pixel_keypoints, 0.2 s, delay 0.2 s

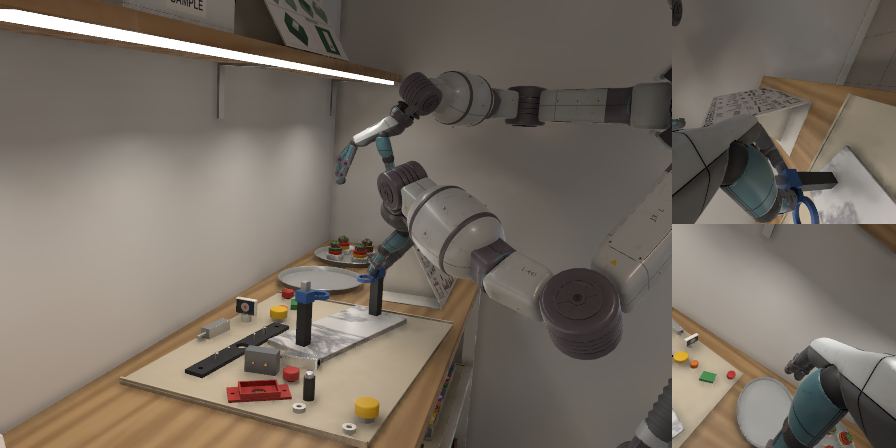R 81 -112 1629, -5 98 19, -95 -11 28, 119, tips 21 -14 152, 30 130 154, 6 130 155. L 100 96 1468, -51 77 39, -54 7 -84, 12, tips 21 -34 153, 23 -78 154, 9 -56 78. Base. Camera 1327, 5 -98 -19

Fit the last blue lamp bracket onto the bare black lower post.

R533363500t500500500 L571502500538564498546560502t500501500i500499500m500500500 B500500500
